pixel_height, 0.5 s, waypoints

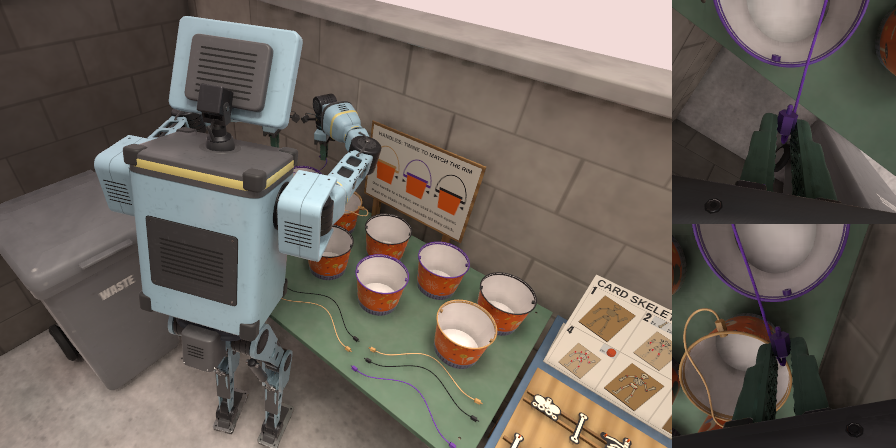R -4 827 1402, 1 100 0, 27 -1 96, 13. L -198 829 1449, 0 100 -1, -26 -1 -96, 12. Base. Camera 1081, 3 64 77, 100 -5 0

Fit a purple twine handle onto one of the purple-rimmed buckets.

R325162225500500500488 L274153224500500500488 B500500500
